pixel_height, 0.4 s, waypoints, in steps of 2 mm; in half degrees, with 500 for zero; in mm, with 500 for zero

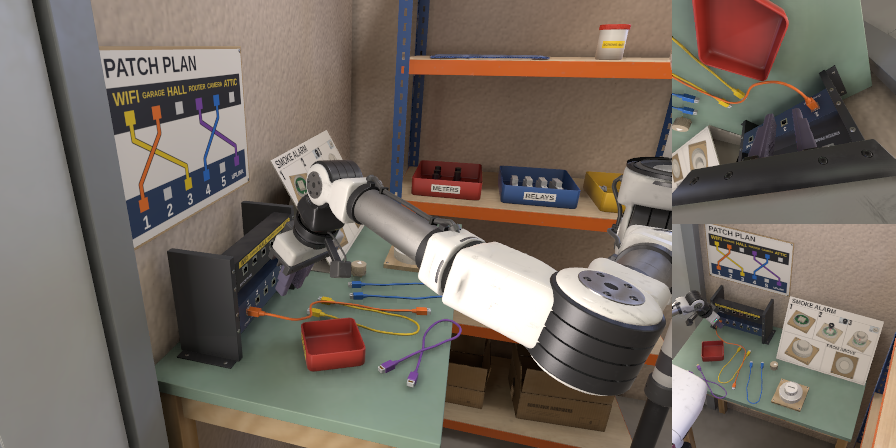R -78 380 687, -34 89 31, -68 0 -74, 24. Camera 1407, 0 37 93, 100 0 0

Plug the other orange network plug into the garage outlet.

R319277513500558499500
